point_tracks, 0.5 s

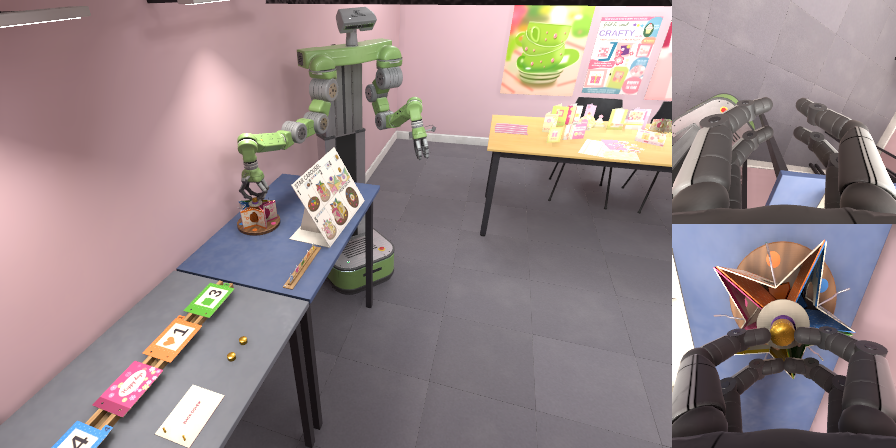R -355 -114 1785, 4 85 52, -97 -8 21, 21, tips 18 -20 131, 18 18 130, -18 6 131, -18 -7 131. L 448 -352 2075, 22 94 26, -1 27 -96, 24, tips 19 20 147, 18 -20 146, -18 -20 146, -18 20 146. Base. Camera 952, -4 -85 -53
0: (251.3, 172.7, 1.722)
1: (259.7, 197.7, 1.781)
2: (251.1, 197.1, 1.790)
3: (0.018, -0.020, 0.131)
4: (0.018, 0.018, 0.130)
5: (-0.018, 0.006, 0.131)
6: (-0.018, -0.007, 0.131)
10: (417.7, 131.9, 2.044)
11: (422.4, 155.5, 2.054)
12: (420.7, 154.6, 2.096)
13: (0.019, 0.020, 0.147)
14: (0.018, -0.020, 0.146)
15: (-0.018, -0.020, 0.146)
16: (-0.018, 0.020, 0.146)
base: (0.000, 0.000, 0.000)

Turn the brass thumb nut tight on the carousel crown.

0: (251.4, 172.6, 1.722)
1: (257.9, 197.5, 1.782)
2: (253.1, 197.1, 1.787)
3: (0.018, -0.008, 0.126)
4: (0.018, 0.003, 0.124)
5: (-0.018, -0.006, 0.123)
6: (-0.018, 0.005, 0.122)
10: (417.7, 131.9, 2.044)
11: (422.4, 155.5, 2.053)
12: (420.7, 154.6, 2.096)
